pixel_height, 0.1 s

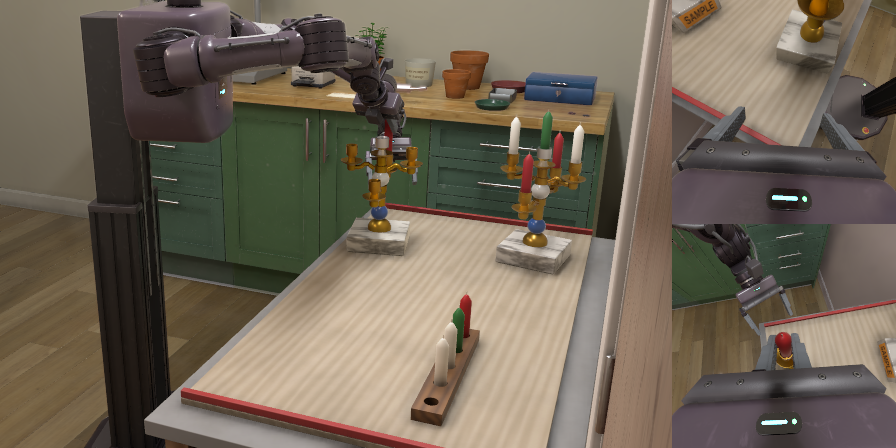R 136 445 1927, 32 71 63, 89 0 -46, 20. L 161 622 2054, 3 73 -69, -100 1 -4, 110. Base. Camera 729, 0 34 94, 100 -1 0

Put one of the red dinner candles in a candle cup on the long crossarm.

R387131271500500500492 L391179108 B500500500
